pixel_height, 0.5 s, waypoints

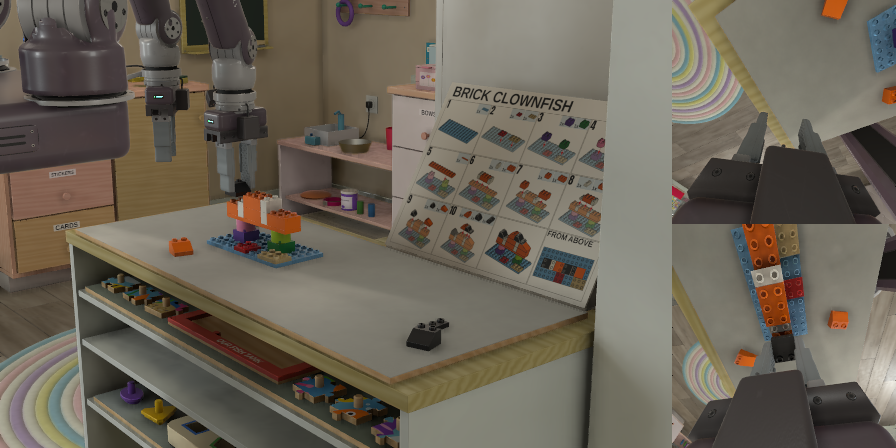R -167 360 1663, 0 100 0, -76 0 -64, 30. L -313 339 1829, 0 100 0, 1 0 -100, 46. Base. Camera 472, 0 25 97, 100 1 0

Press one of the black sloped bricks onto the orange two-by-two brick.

R238186105500500500470 L165151133 B500500500
